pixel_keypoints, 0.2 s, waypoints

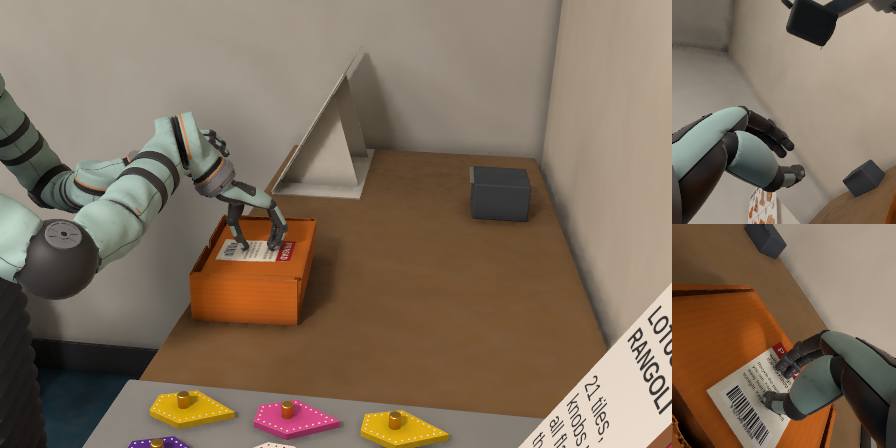R -123 30 1160, 3 92 39, 98 -10 15, 27, tips 13 22 103, 18 61 105, 4 62 105. L -198 -106 1269, 86 25 45, -35 92 18, 19, tips 13 -24 104, 17 -56 105, 4 -57 105. Base. Camera 556, 2 -92 -38

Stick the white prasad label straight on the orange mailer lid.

R414424502395537500444529504t500479500i500510500m500509500 L309392497373443493380419494t500496499i500502500m500503500 B500500500
